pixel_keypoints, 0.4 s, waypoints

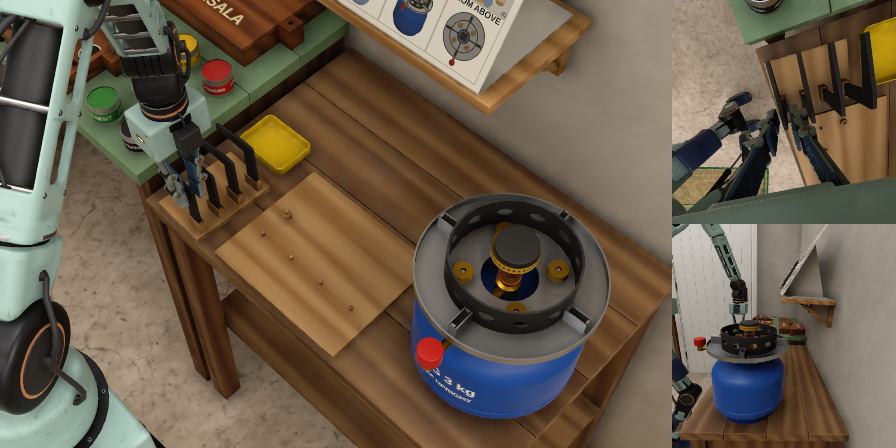R -218 -51 1392, 4 58 81, 73 -57 38, 18. Camera 1214, -2 -57 -82

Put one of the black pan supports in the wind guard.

R337369502347454504358443499
